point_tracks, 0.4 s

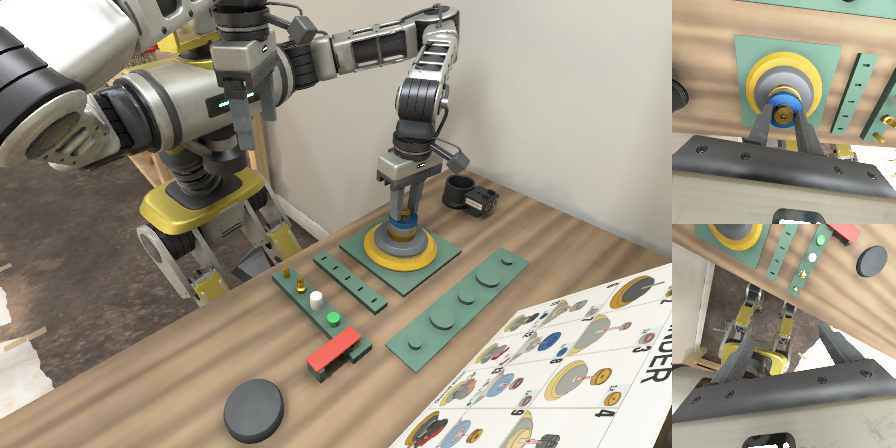R -115 -146 531, 1 78 63, -16 62 -77, 92. L 130 -27 677, 1 78 63, -84 35 -41, 32. Base. Camera 1289, -1 -78 -63
0: (244.0, 35.8, 0.455)
1: (269.1, 110.6, 0.574)
2: (244.5, 141.8, 0.488)
10: (411.2, 151.5, 0.601)
11: (393.0, 213.2, 0.666)
12: (413.7, 204.2, 0.687)
base: (0.000, 0.000, 0.000)

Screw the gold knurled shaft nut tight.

0: (243.9, 35.6, 0.455)
1: (269.0, 110.5, 0.574)
2: (244.4, 141.7, 0.488)
10: (411.2, 151.4, 0.601)
11: (403.7, 216.9, 0.656)
12: (403.4, 200.8, 0.696)
